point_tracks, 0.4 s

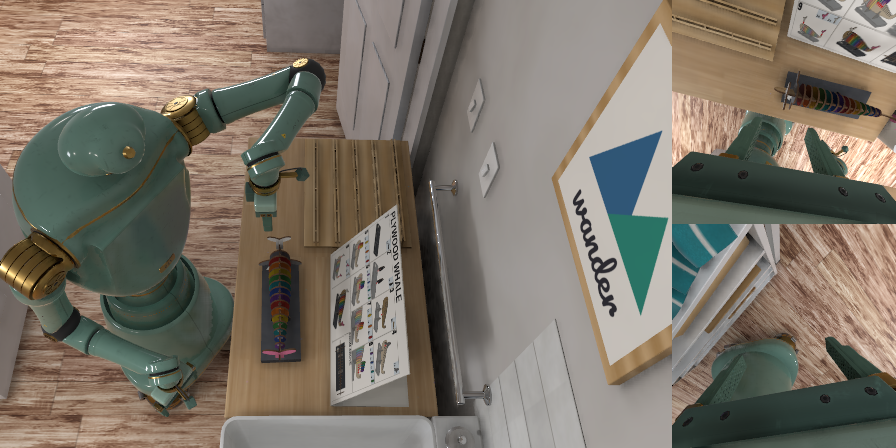R -433 470 1559, -5 53 84, -52 71 -48, 110. L -163 -22 1349, -5 53 84, 6 85 -53, 60. Base. Camera 2200, 5 -53 -85
0: (170.0, 380.0, 1.458)
1: (193.4, 373.2, 1.590)
2: (162.9, 413.4, 1.528)
10: (264.4, 184.0, 1.248)
11: (267.0, 227.9, 1.328)
12: (267.2, 199.8, 1.370)
base: (0.000, 0.000, 0.000)

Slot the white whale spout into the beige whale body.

done
